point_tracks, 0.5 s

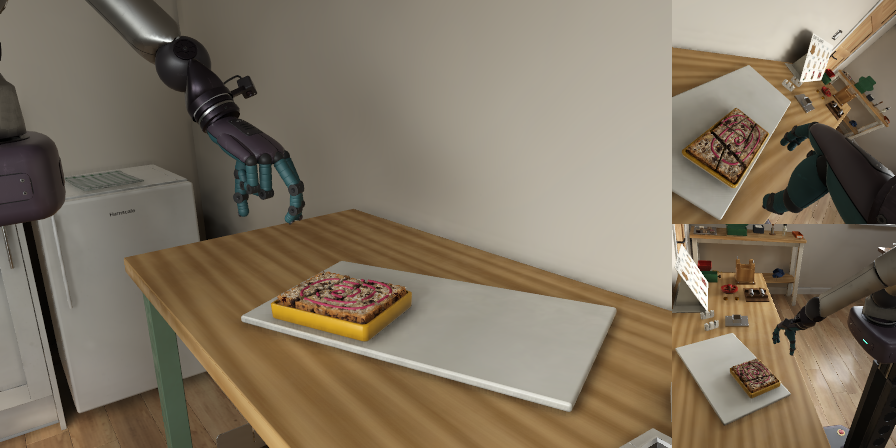R -98 -20 808, 6 96 27, 86 9 -51, 74, tips 15 2 125, 24 91 126, 7 91 126, -10 40 66, -22 39 60. Camera 386, -6 -96 -27
0: (258.6, 124.1, 0.776)
1: (241.2, 206.5, 0.831)
2: (293.6, 211.5, 0.784)
3: (0.015, 0.002, 0.125)
4: (0.024, 0.091, 0.126)
5: (0.007, 0.091, 0.126)
6: (-0.010, 0.040, 0.066)
7: (-0.022, 0.039, 0.060)

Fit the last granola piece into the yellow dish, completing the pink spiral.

done
